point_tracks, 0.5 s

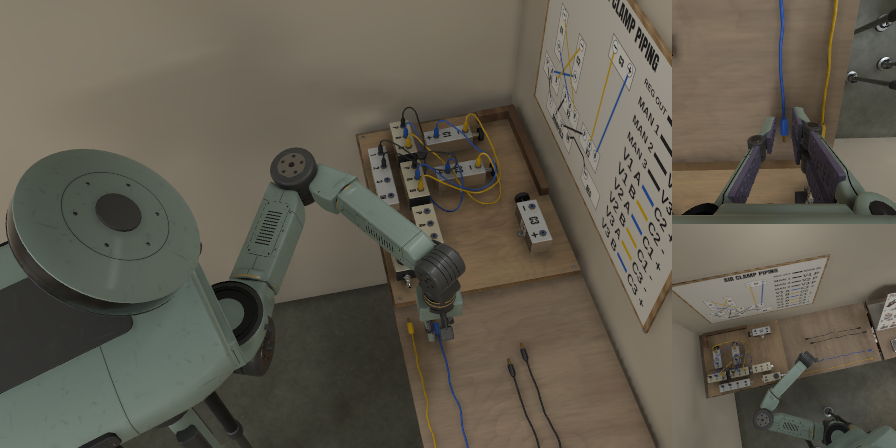R 213 215 1427, 11 55 83, -99 15 3, 20. Base. Camera 1326, -12 -59 -80
0: (437.9, 300.1, 1.328)
1: (446.8, 324.9, 1.427)
2: (427.7, 327.8, 1.428)
base: (0.000, 0.000, 0.000)

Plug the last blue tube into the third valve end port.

0: (437.8, 303.8, 1.341)
1: (446.6, 328.1, 1.440)
2: (428.2, 331.0, 1.441)
